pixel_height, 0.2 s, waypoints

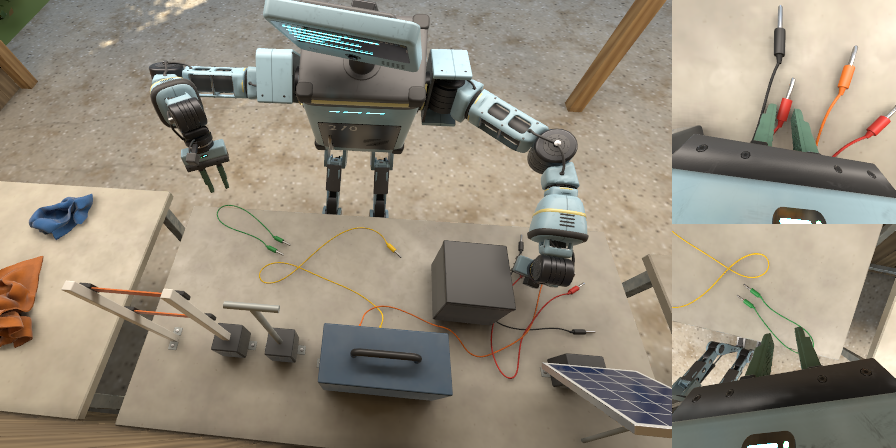R -351 766 579, 11 94 -33, -94 0 -34, 31. L 550 976 394, 19 92 36, 89 0 -45, 22. Base. Camera 997, -2 86 50, 100 2 0

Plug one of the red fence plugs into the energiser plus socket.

R218185230 L523271018500500500507 B500500500
